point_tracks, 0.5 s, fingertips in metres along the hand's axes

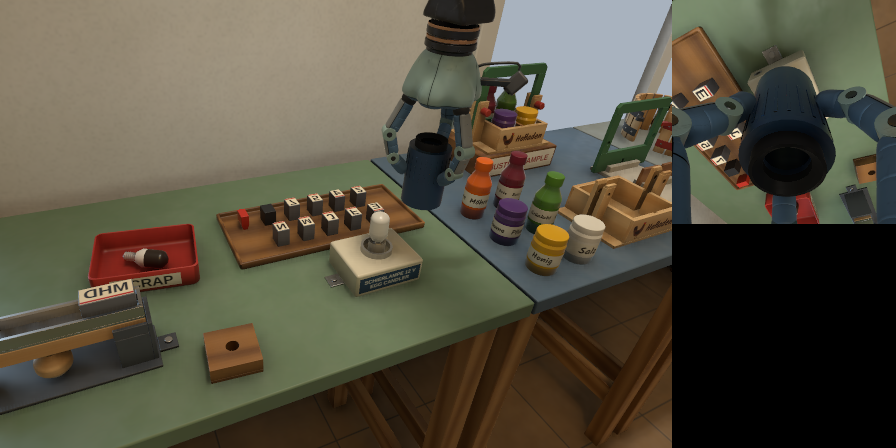R 123 -79 637, -6 83 55, -49 46 -74, 48, tips 0 -30 146, 28 17 146, -29 17 146. Base. Camera 453, 6 -83 -55
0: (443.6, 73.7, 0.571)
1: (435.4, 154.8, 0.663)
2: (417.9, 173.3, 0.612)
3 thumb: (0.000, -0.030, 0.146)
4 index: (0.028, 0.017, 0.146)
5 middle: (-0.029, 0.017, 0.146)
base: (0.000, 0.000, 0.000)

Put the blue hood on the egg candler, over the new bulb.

0: (402.7, 76.3, 0.565)
1: (381.1, 158.4, 0.651)
2: (399.8, 176.0, 0.611)
3 thumb: (0.000, 0.000, 0.131)
4 index: (-0.010, -0.006, 0.121)
5 middle: (0.009, -0.004, 0.122)
